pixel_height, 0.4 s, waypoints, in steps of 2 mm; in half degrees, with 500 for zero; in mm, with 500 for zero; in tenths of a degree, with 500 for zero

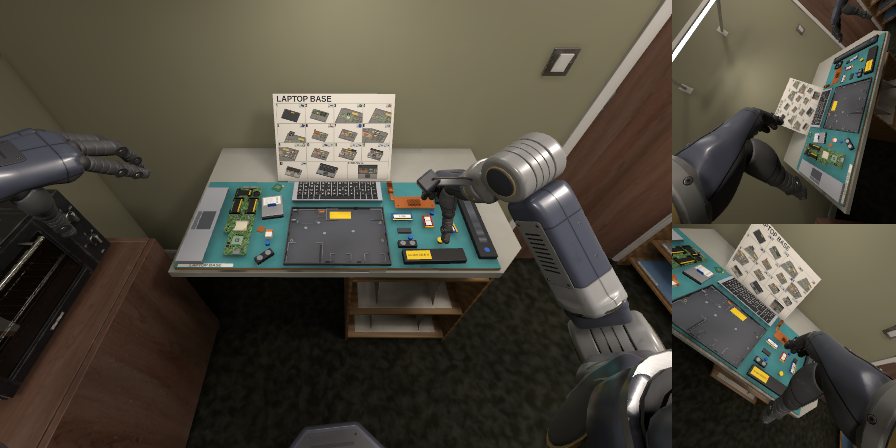R 204 432 396, 0 100 0, -9 0 100, 96, tips 15 -12 123, 21 106 124, 4 106 125, -13 107 122, -28 104 102. L -314 272 279, -5 90 43, -65 30 -70, 96, tips 15 12 123, 21 -106 124, 4 -106 125, -13 -107 122, -28 -104 102. Base. Camera 1569, 0 76 65, 100 0 0

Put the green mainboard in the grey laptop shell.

R435214569 L076263606456466489500
